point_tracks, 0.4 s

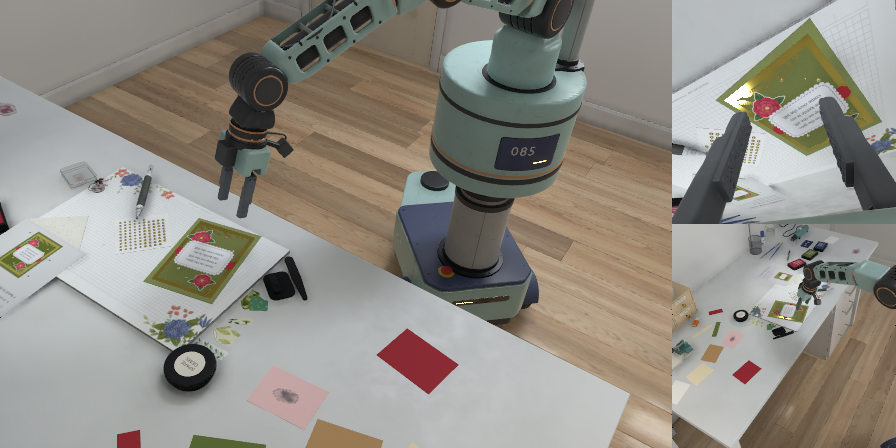R -183 -31 1117, -26 84 47, 63 52 -58, 51. Camera 779, 4 -76 -65
0: (244.0, 143.7, 1.060)
1: (220.3, 195.3, 1.137)
2: (242.0, 215.7, 1.096)

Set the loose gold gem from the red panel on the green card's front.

0: (251.0, 125.9, 1.049)
1: (222.4, 175.3, 1.135)
2: (253.5, 203.3, 1.077)
